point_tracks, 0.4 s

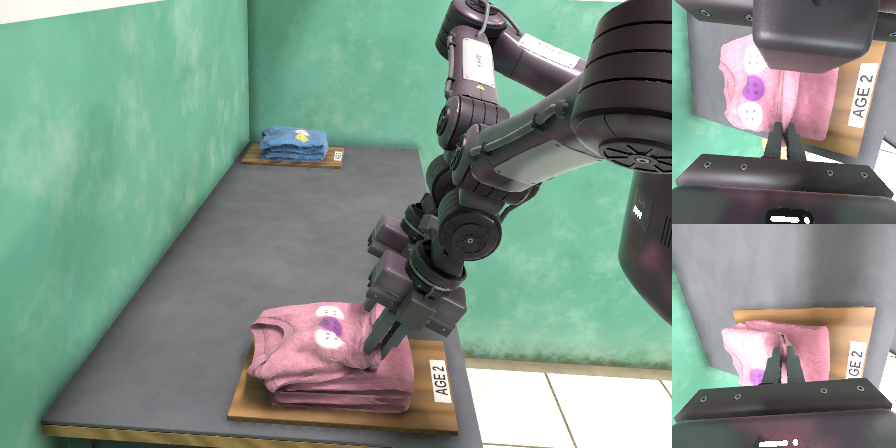R 57 114 928, -47 81 34, 88 46 13, 7. L 52 154 825, -46 75 48, 88 45 13, 7. Base. Camera 1317, 3 -93 -37
0: (418.7, 235.4, 0.887)
1: (366.9, 299.2, 0.927)
2: (383.5, 307.6, 0.930)
10: (426.2, 278.0, 0.767)
11: (385.5, 349.5, 0.827)
12: (367.0, 340.4, 0.823)
base: (0.000, 0.000, 0.000)

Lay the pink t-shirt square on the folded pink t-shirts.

0: (424.2, 243.8, 0.892)
1: (378.1, 310.2, 0.932)
2: (393.5, 316.8, 0.935)
10: (432.2, 287.8, 0.771)
11: (396.4, 360.0, 0.831)
12: (379.1, 352.8, 0.828)
